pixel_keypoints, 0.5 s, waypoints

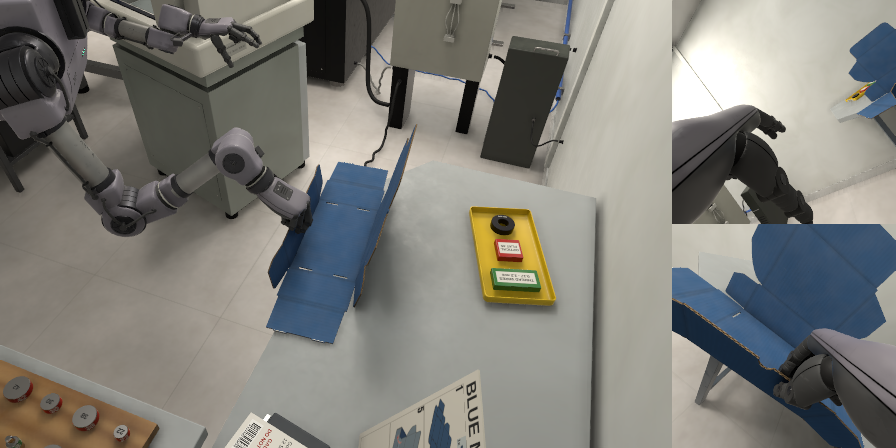R -90 3 1173, 5 70 71, 97 13 -20, 0, tips 15 40 124, 21 53 125, 5 52 125, -12 43 56, -28 40 50. L -276 -506 1521, 63 61 48, -76 36 54, 96, tips 15 12 123, 26 -106 124, 5 -107 126, -11 -40 66, -27 -38 60. Base. Camera 1695, 1 -70 -71

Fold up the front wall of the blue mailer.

R454438506456497505464499505t504528486i499488494m500484491r500500500l500500500 L377197500394260500420229500t501500500i500500500m500500500r500501500l500500500 B500500500
